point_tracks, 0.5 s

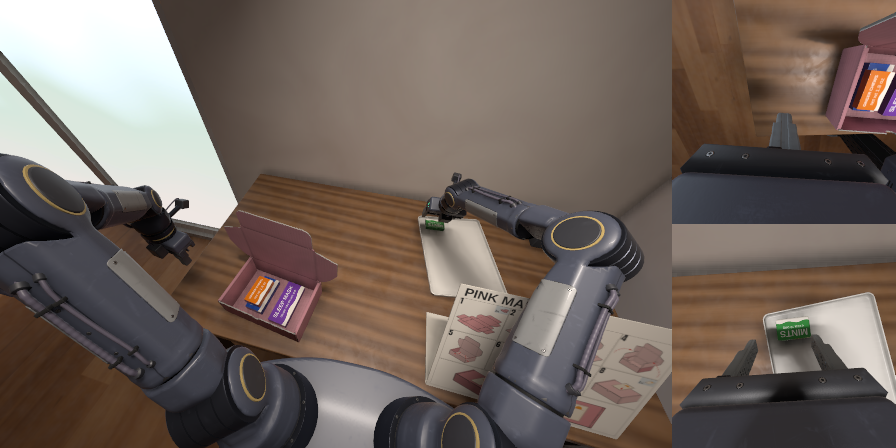R 362 -30 877, 9 23 97, 98 16 -13, 78. L -428 103 696, 0 65 76, 93 28 -24, 0. Base. Head 11 49. Camera 741, 0 -65 -76
0: (447.8, 204.6, 0.761)
1: (422.0, 212.6, 0.884)
2: (450.2, 216.9, 0.871)
10: (162.2, 232.9, 0.605)
11: (187.4, 260.3, 0.694)
12: (181.9, 258.1, 0.698)
base: (0.000, 0.000, 0.000)
head: (0.196, 0.856)

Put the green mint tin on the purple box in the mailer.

0: (451.5, 200.4, 0.778)
1: (425.7, 207.8, 0.901)
2: (453.4, 211.8, 0.888)
10: (162.1, 232.9, 0.605)
11: (187.8, 260.5, 0.693)
12: (181.5, 257.9, 0.699)
head: (0.194, 0.856)
